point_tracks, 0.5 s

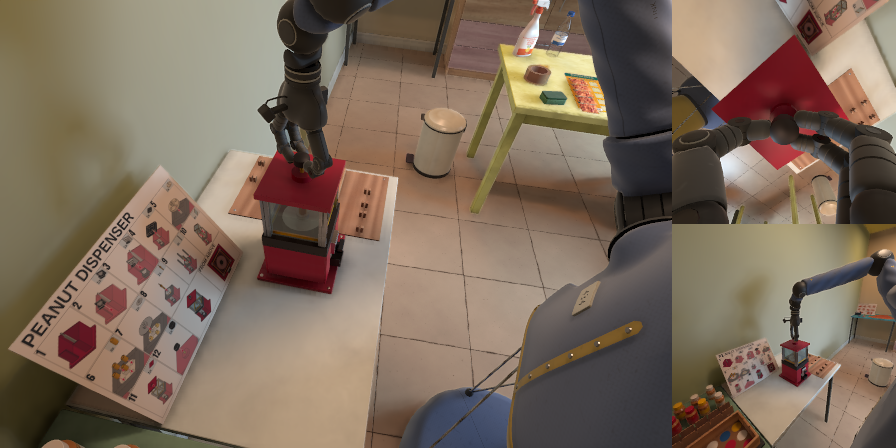R -68 -122 753, -7 65 75, -59 -64 50, 22, tips 0 -25 158, 15 21 160, -15 18 160. Base. Camera 788, 5 -67 -74
0: (301.5, 109.9, 0.662)
1: (306.8, 168.3, 0.742)
2: (295.5, 156.8, 0.763)
3: (0.000, -0.025, 0.158)
4: (0.015, 0.021, 0.160)
5: (-0.015, 0.018, 0.160)
base: (0.000, 0.000, 0.000)

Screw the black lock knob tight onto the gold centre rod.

0: (302.0, 113.5, 0.669)
1: (305.0, 168.9, 0.753)
2: (297.8, 161.4, 0.766)
3: (0.000, -0.016, 0.154)
4: (0.015, 0.011, 0.155)
5: (-0.015, 0.012, 0.157)
